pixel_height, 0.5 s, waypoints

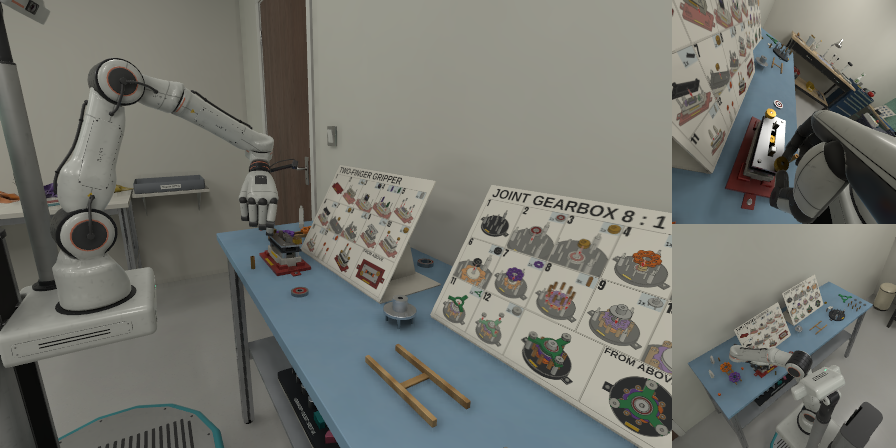R -204 315 1030, -2 100 -4, 19 -4 -98, 7, tips 24 45 154, 26 83 156, 9 63 99, -14 59 88, -30 57 79. Base. Camera 387, 0 26 96, 100 1 0

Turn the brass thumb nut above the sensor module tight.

R269235071500500500505t489498500i512502500m500500500l500500500 B500500500
